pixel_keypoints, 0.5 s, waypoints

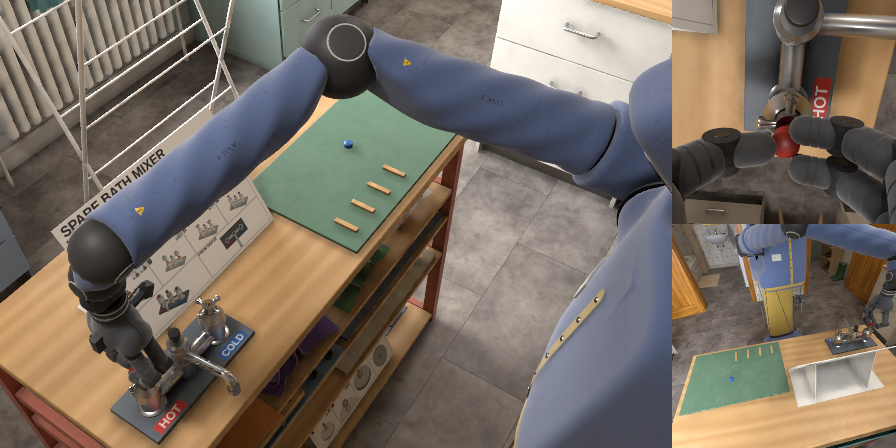R -342 247 1201, 0 66 75, 85 40 -35, 8, tips 0 -17 159, 15 13 160, -15 14 160. Base. Camera 1192, -1 -67 -74

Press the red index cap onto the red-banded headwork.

R295664501299711502307721506t500505498i500496498m500496498 B500500500
